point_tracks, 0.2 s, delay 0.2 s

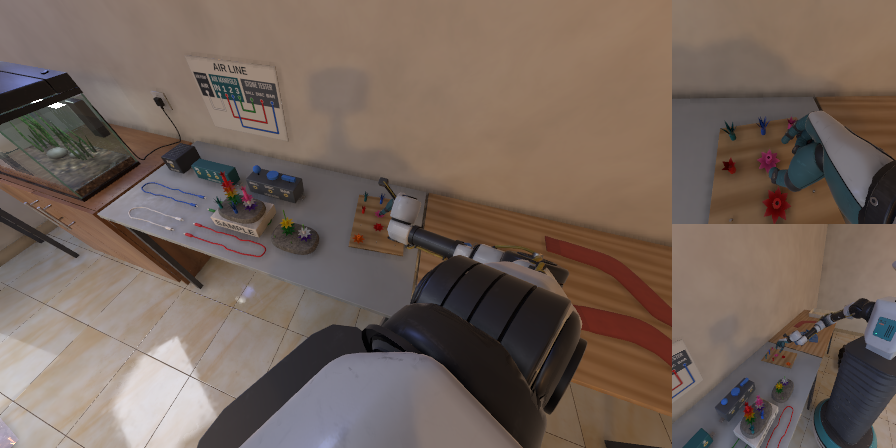R 196 -60 866, -35 27 89, 71 -55 45, 26, tips 15 18 125, 15 76 126, 7 43 74, -10 40 66, -21 39 60. Base. Head -40 51. Camera 705, 0 -63 -78
0: (405.5, 195.6, 0.759)
1: (382.2, 210.5, 0.856)
2: (389.4, 204.4, 0.876)
3: (0.015, 0.018, 0.125)
4: (0.015, 0.076, 0.126)
5: (0.007, 0.043, 0.074)
6: (-0.010, 0.040, 0.066)
7: (-0.021, 0.039, 0.060)
base: (0.000, 0.000, 0.000)
head: (-0.691, 0.884)

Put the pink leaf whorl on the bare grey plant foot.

0: (405.4, 195.6, 0.761)
1: (382.2, 210.5, 0.859)
2: (389.4, 204.4, 0.879)
6: (-0.010, 0.041, 0.065)
